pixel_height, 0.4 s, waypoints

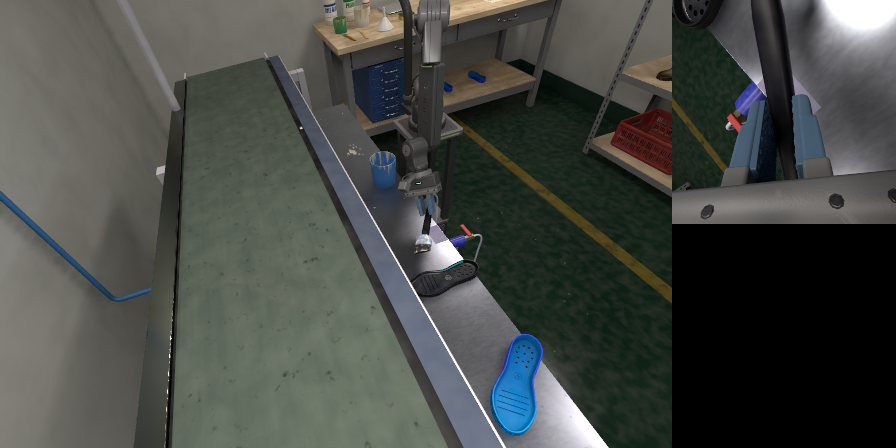R 167 718 746, 13 83 -54, -90 33 29, 16. Camera 802, -10 70 71, 99 14 0

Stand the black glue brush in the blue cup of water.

R439218093498507474484
